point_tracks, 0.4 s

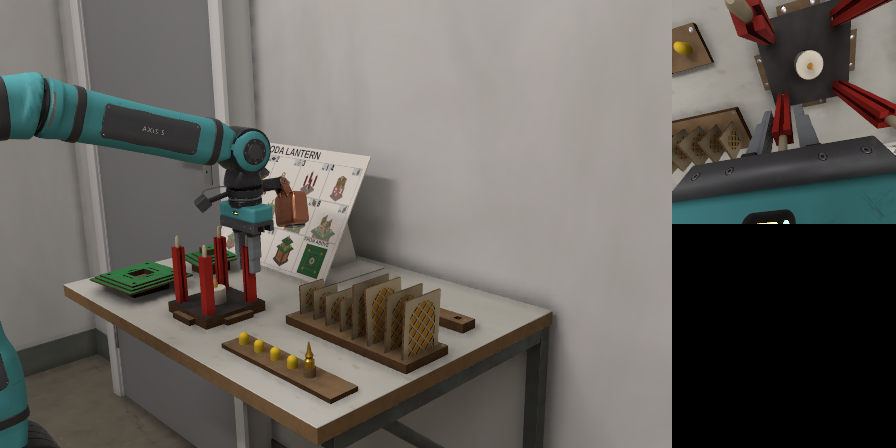R -169 78 1361, 3 97 24, -68 -16 72, 28. Camera 502, -2 -97 -25
0: (244.3, 202.9, 1.332)
1: (255.4, 266.0, 1.344)
2: (240.6, 260.9, 1.379)

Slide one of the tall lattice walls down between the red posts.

0: (242.6, 165.8, 1.313)
1: (253.8, 230.1, 1.326)
2: (238.8, 225.8, 1.360)
